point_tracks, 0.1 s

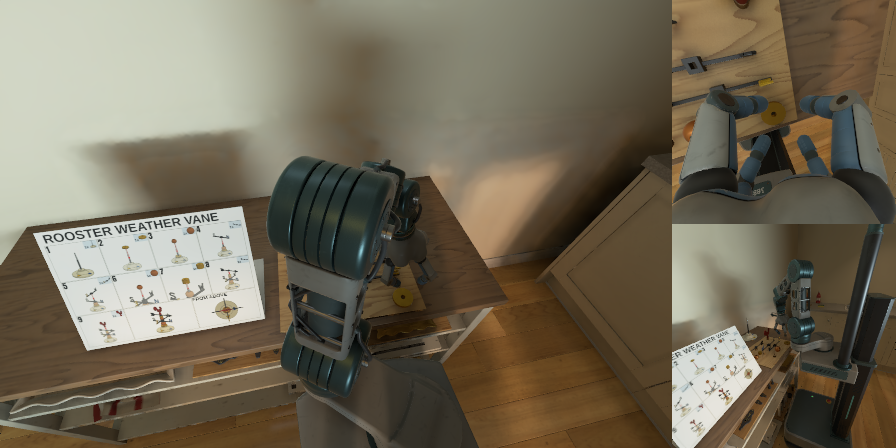R 177 113 719, 26 63 73, 66 43 -61, 64, tips 0 -41 158, 41 0 157, 0 41 157, -41 0 157. Base. Head -13 48. Camera 723, 0 -67 -75
0: (401.5, 240.2, 0.632)
1: (392.9, 260.0, 0.745)
2: (420.4, 277.8, 0.694)
3: (0.000, -0.041, 0.158)
4: (0.041, 0.000, 0.157)
5: (0.000, 0.041, 0.157)
6: (-0.041, 0.000, 0.157)
base: (0.000, 0.000, 0.000)
head: (-0.230, 0.843)

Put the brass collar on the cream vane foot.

0: (413.7, 249.9, 0.631)
1: (395.2, 268.7, 0.742)
2: (422.6, 289.2, 0.698)
4: (0.042, 0.000, 0.158)
5: (0.000, 0.042, 0.158)
6: (-0.042, 0.000, 0.158)
head: (-0.232, 0.843)
